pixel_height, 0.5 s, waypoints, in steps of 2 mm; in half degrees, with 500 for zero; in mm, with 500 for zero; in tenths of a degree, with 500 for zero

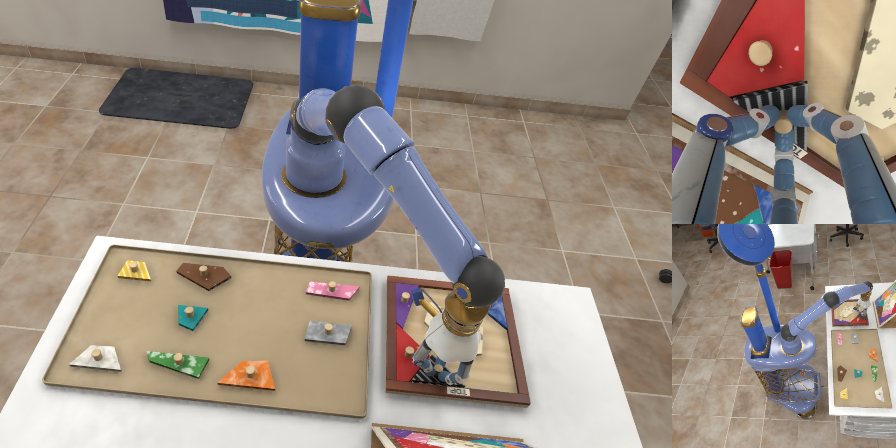R 246 839 468, -1 100 -1, 99 1 12, 8, tips 0 -13 146, 11 6 146, -10 6 146. Base. Camera 1788, 5 72 70, 100 -7 0

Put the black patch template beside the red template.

R436370472500500500492t500501499i499499499m502498499 B500500500
